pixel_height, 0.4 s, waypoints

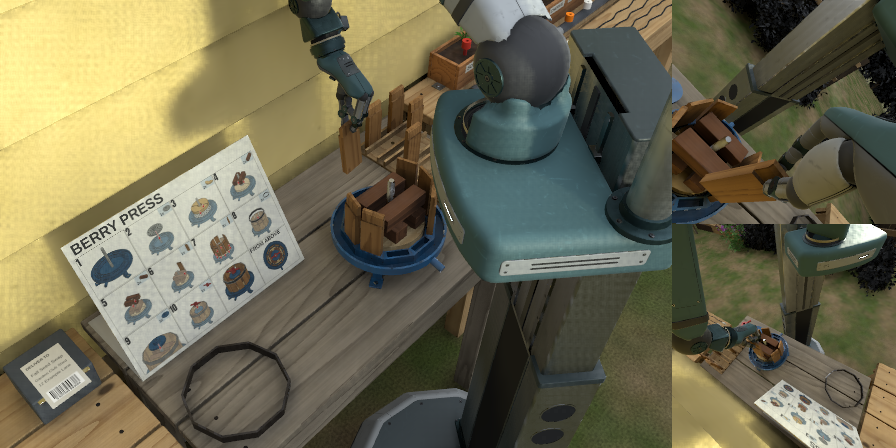R 20 838 1048, -11 99 -11, 71 0 -70, 0, tips 16 37 125, 16 57 126, 6 44 65. Base. Camera 1153, 0 73 68, 100 1 0

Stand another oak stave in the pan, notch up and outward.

R351141233497501505500t501505498i501494498m500500502 B500500500
